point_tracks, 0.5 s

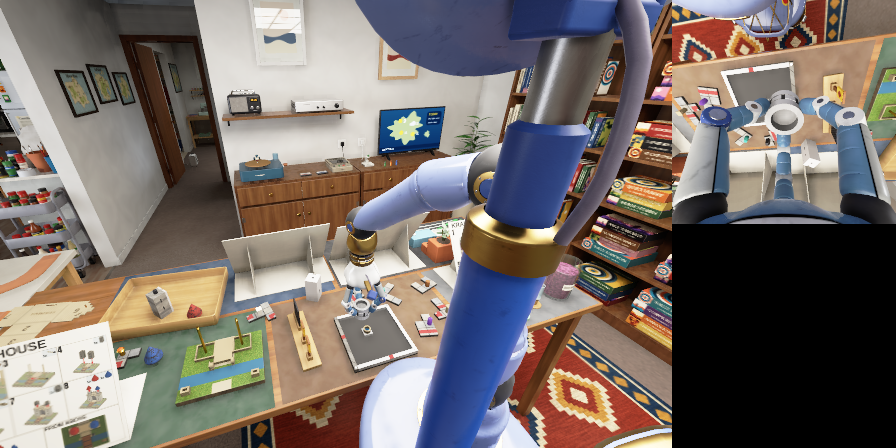R 69 218 751, 4 88 47, -94 -13 32, 38, tips 0 -26 147, 23 14 146, -23 13 146. Base. Camera 801, -2 -88 -47
0: (360.8, 268.4, 0.694)
1: (371.2, 306.8, 0.742)
2: (350.4, 302.0, 0.760)
3: (0.000, -0.026, 0.147)
4: (0.023, 0.014, 0.146)
5: (-0.023, 0.013, 0.146)
base: (0.000, 0.000, 0.000)

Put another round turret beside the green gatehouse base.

0: (325.4, 294.0, 0.707)
1: (334.5, 329.8, 0.756)
2: (320.2, 325.2, 0.772)
3: (0.001, -0.015, 0.143)
4: (0.010, 0.005, 0.140)
5: (-0.011, 0.005, 0.141)
